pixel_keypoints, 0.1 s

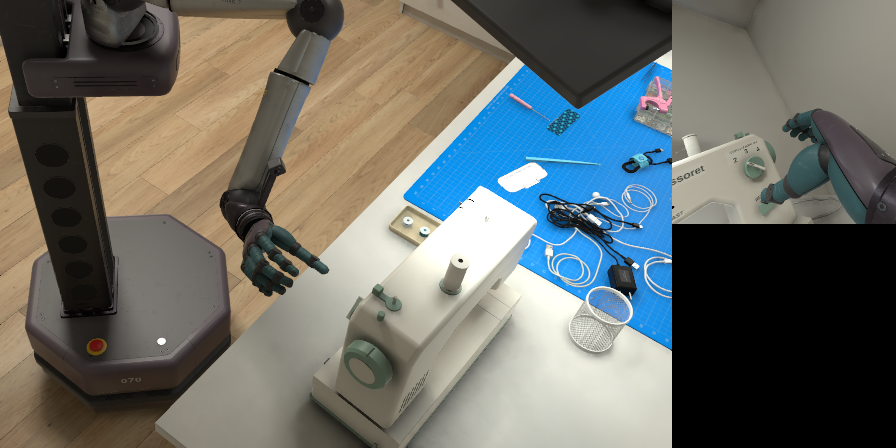R -46 70 1084, 77 53 -35, -43 3 -90, 87, tips 15 -4 125, 21 97 125, 3 98 125, -13 98 121, -28 98 106. Camera 1072, 12 -66 -74

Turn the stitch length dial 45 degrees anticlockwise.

done
